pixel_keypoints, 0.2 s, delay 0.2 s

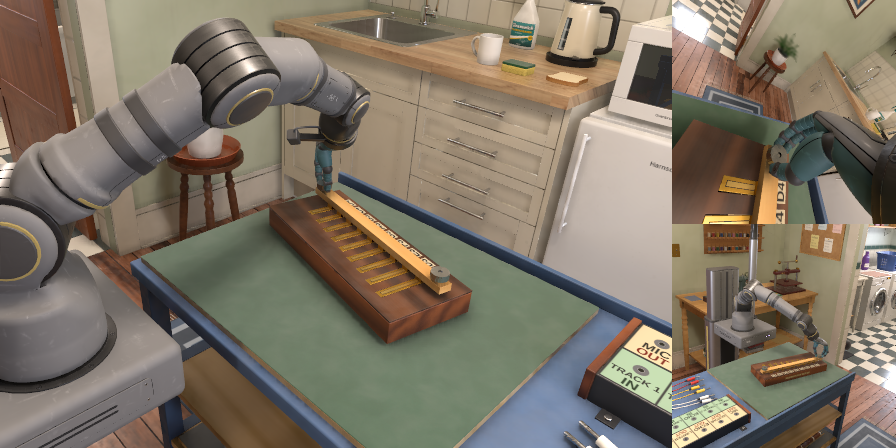R -21 -76 1044, -5 87 48, -12 -48 87, 18, tips 9 24 104, 20 54 104, 6 54 104. Base. Camera 540, 5 -87 -49

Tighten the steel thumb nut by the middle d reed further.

R490345500484441509492436493t508522492i498492497m499491496 B500500500
